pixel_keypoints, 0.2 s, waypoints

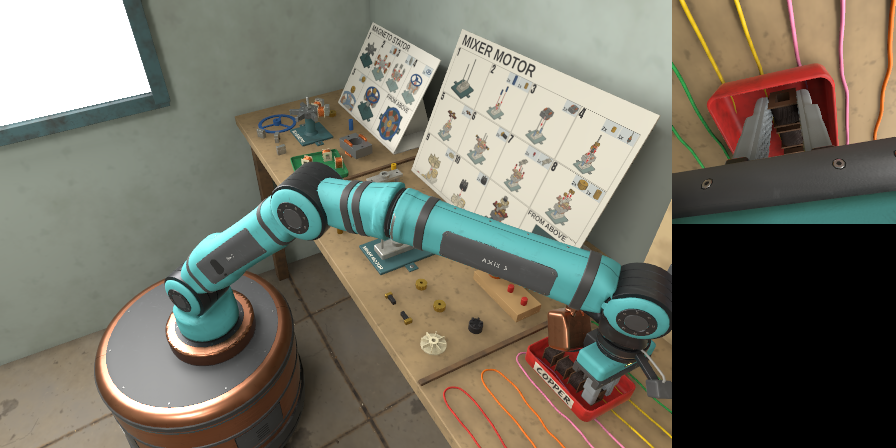R 438 280 830, 7 78 63, -90 31 -29, 25. Camera 802, -7 -78 -63

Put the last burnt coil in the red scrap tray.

R778684504763746499754754508
